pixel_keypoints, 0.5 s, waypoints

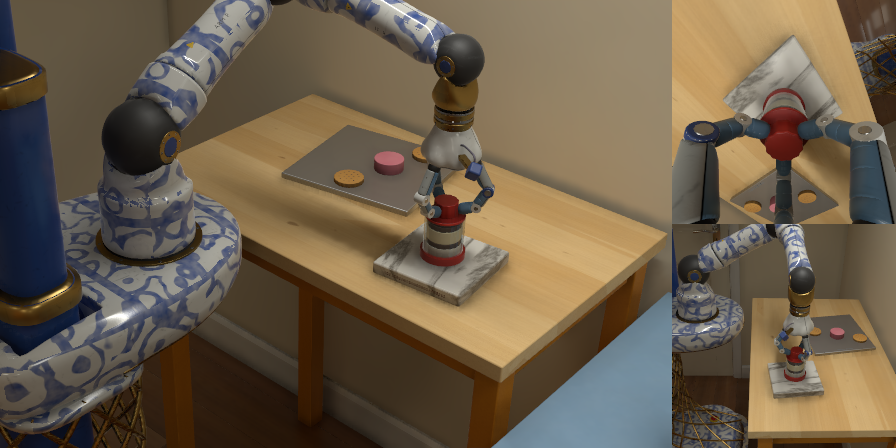R 171 -21 1740, -2 86 52, -97 -14 20, 35, tips 0 -25 132, 21 13 133, -23 13 133. Base. Camera 983, 2 -86 -52

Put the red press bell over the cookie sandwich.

R615375500630483499588473500t500494500i506502500m494503499 B500500500
